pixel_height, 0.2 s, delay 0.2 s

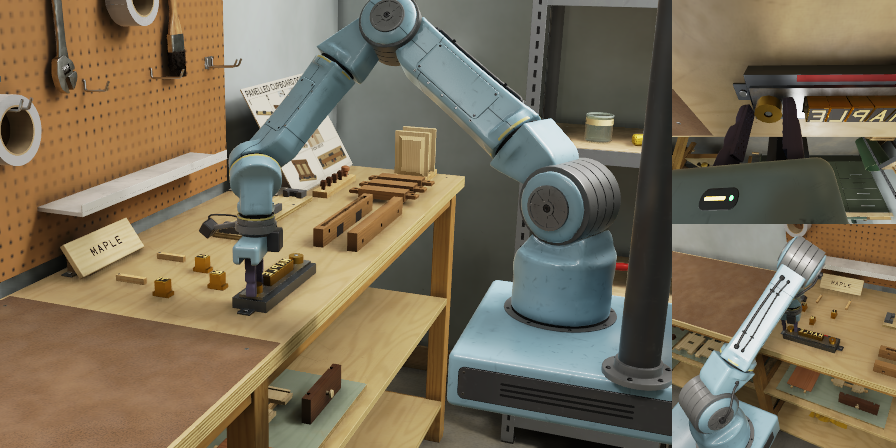R -128 512 1397, 1 100 -1, 15 1 99, 35. Base. Camera 551, 0 28 96, 100 -1 0

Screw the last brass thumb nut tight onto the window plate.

R256281039500519500479 B500500500
